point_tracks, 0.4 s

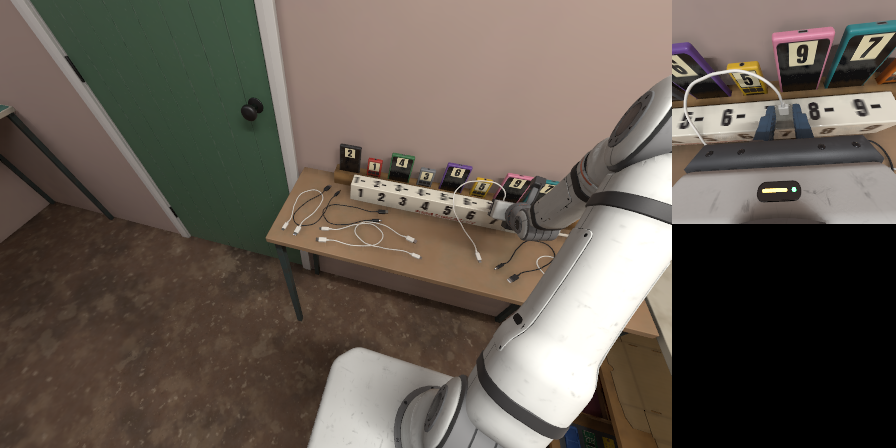R 489 -53 826, 22 -24 94, 96 22 -17, 24. Base. Camera 705, 0 -62 -78
0: (517.3, 213.6, 0.713)
1: (493.4, 203.5, 0.830)
2: (509.4, 206.6, 0.822)
base: (0.000, 0.000, 0.000)

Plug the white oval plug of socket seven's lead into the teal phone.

0: (522.8, 213.6, 0.674)
1: (497.3, 206.7, 0.793)
2: (514.4, 209.4, 0.784)
